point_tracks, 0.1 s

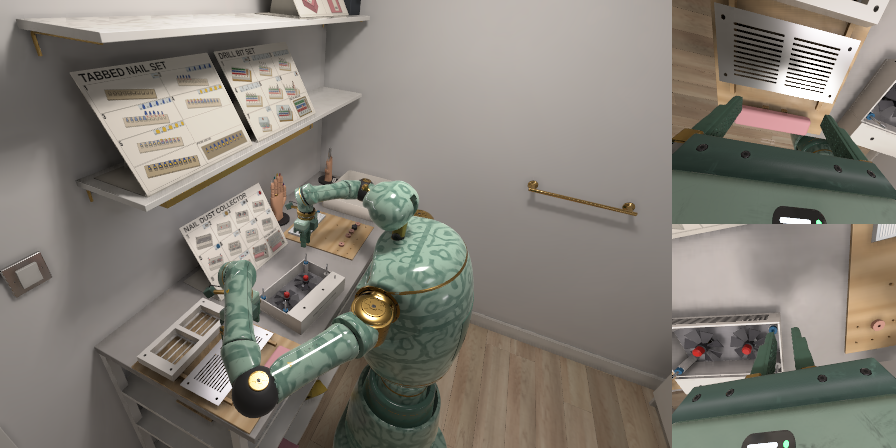R -121 72 1402, -7 83 55, 39 -48 78, 22. L -261 304 997, -8 84 54, 43 -47 77, 110. Base. Camera 971, 7 -83 -55
0: (305.0, 215.5, 1.336)
1: (301.9, 244.0, 1.386)
2: (306.8, 238.5, 1.418)
10: (238.9, 300.6, 0.932)
11: (255.9, 315.8, 1.048)
12: (226.6, 348.3, 0.947)
base: (0.000, 0.000, 0.000)

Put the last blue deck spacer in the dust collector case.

0: (305.0, 215.4, 1.337)
1: (301.9, 243.9, 1.387)
2: (306.8, 238.4, 1.419)
10: (239.1, 300.2, 0.933)
11: (256.0, 315.5, 1.048)
12: (226.7, 347.9, 0.948)
base: (0.017, -0.022, -0.003)
